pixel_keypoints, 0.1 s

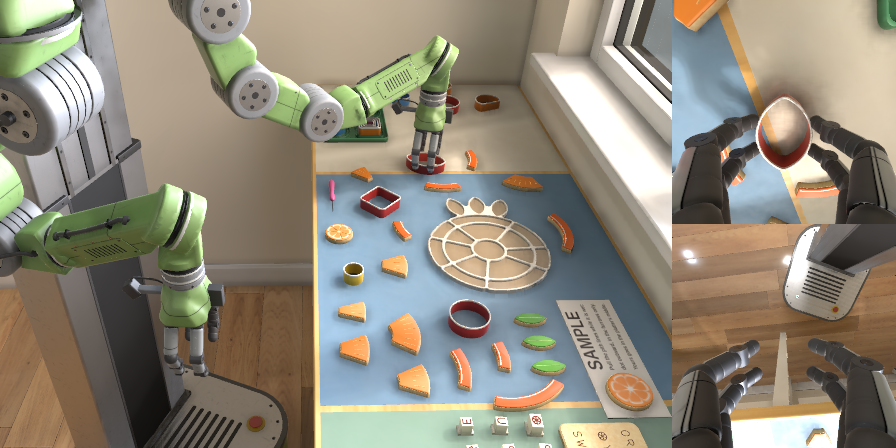R -215 195 1001, -2 80 59, 5 -59 80, 53, tips 18 -34 146, 18 35 146, -18 35 146, -18 -35 147. L 215 -157 1556, -2 80 60, 28 -57 77, 54, tips 18 35 146, 18 -35 146, -18 -35 146, -18 35 146. Base. Camera 825, 2 -80 -60

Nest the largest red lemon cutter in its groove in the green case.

R351601500355717498365659502t500500500i500500500m500499500r500500500 L594326495591386492587403499t500498500i500504500m500504499r500496499 B500500500
